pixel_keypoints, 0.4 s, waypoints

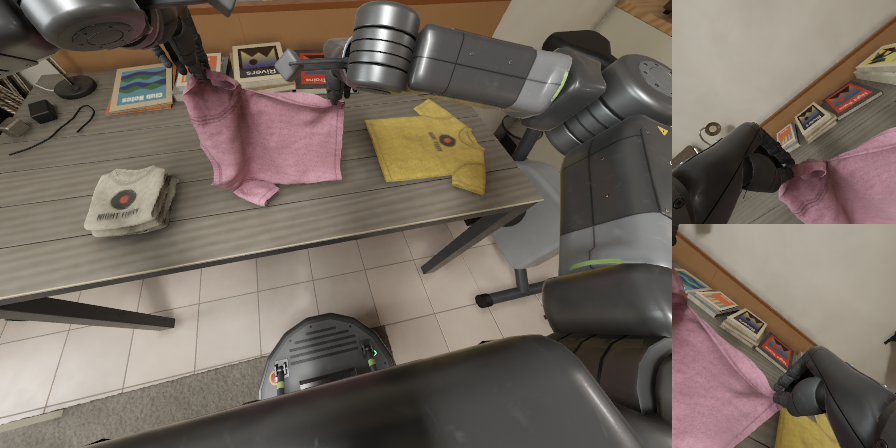R -4 -260 451, -10 14 98, -18 -98 12, 0, tips 16 39 125, 21 52 126, 4 48 124, -12 47 122, -28 49 110. L -221 -254 364, -11 14 98, 18 98 -11, 0, tips 14 -40 125, 22 -52 126, 2 -49 125, -12 -47 122, -28 -49 110. Base. Head -12 52. Camera 1249, 3 -47 -88

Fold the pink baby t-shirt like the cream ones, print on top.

R497235635494319599492308601t505539479i498476489m501493497r500501500l500500500 L334166682375286623374273625t506463480i496524489m503509495r500500500l500500500 B500500500
